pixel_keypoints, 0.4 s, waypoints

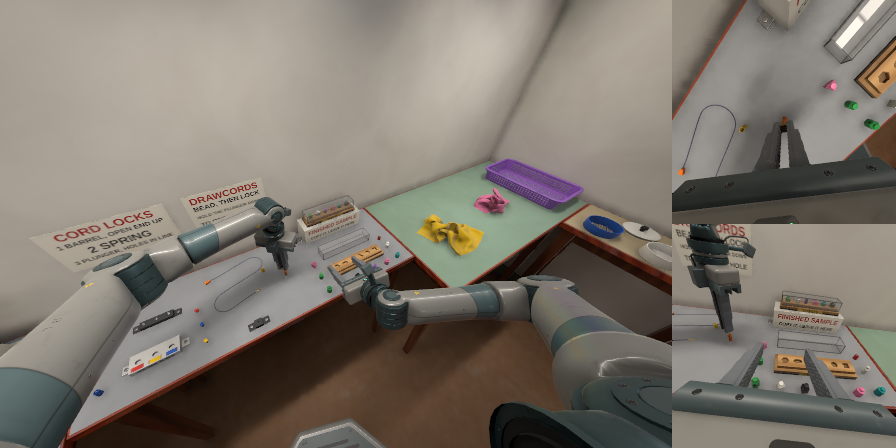R 25 136 748, -40 -24 88, 89 -30 33, 75. L -197 155 831, 0 74 67, 98 14 -15, 12. Base. Camera 731, 0 -74 -67

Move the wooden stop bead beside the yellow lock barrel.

R524584500494567500519552500 L423537472432569480427571470 B500500500
